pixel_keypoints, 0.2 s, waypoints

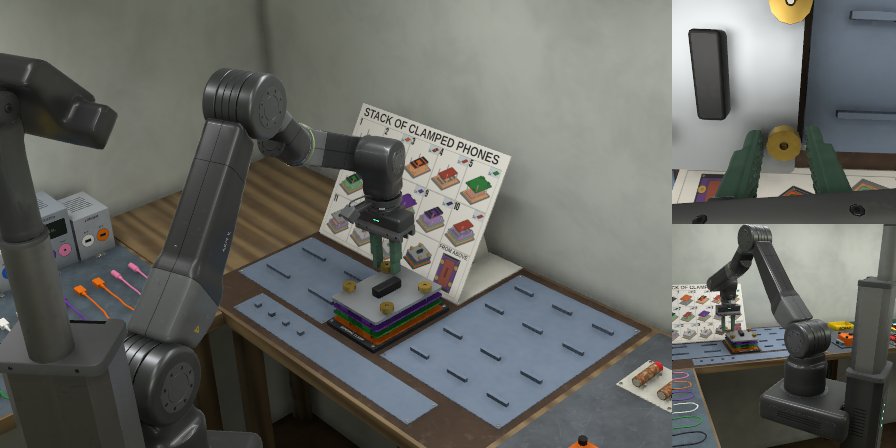R 98 77 1875, 7 88 48, -74 -28 62, 33. Camera 1038, -7 -88 -47

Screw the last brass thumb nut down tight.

R547476500557562503542554497
